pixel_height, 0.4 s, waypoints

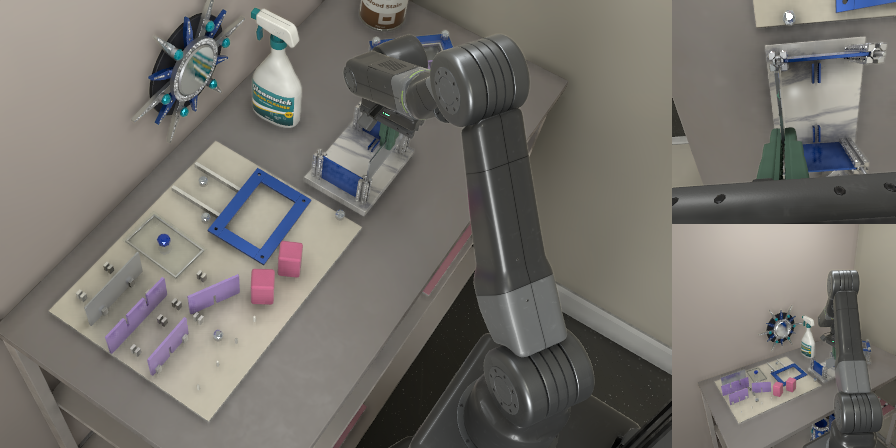R 200 1312 1061, 2 100 3, -84 0 54, 2. Base. Camera 1445, 6 83 55, 100 -8 0

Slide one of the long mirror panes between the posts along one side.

R385152093499500501498 B500500500
